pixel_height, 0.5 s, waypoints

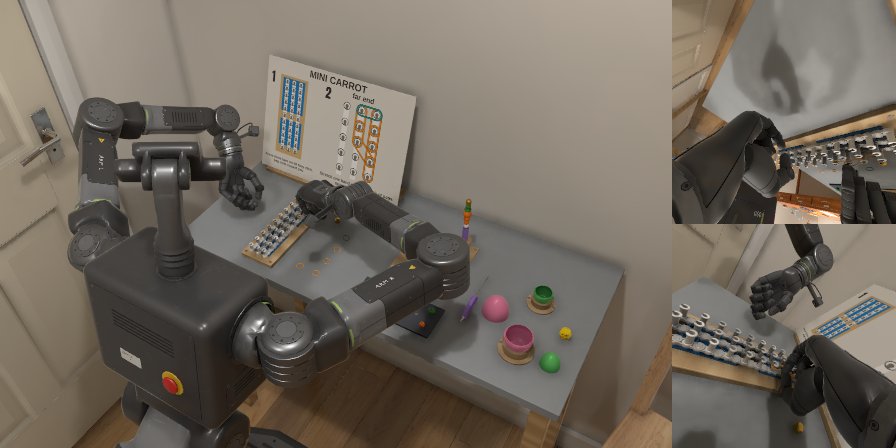R -129 1101 1205, -21 94 27, -60 -34 72, 0, tips 15 44 106, 19 53 109, 6 45 63, -10 43 56, -22 41 51. L -249 1071 1223, 65 28 -71, 51 -85 13, 1, tips 18 -35 106, 18 -59 108, 6 -43 74, -10 -40 66, -22 -39 59. Base. Camera 1132, -4 69 73, 100 5 0

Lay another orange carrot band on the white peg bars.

R309215030497542507500t503503498i502494497m500500500r500500500l500500501 L258202061500500500501t500500500i500500499m500499499r500500500l501500500 B500500500
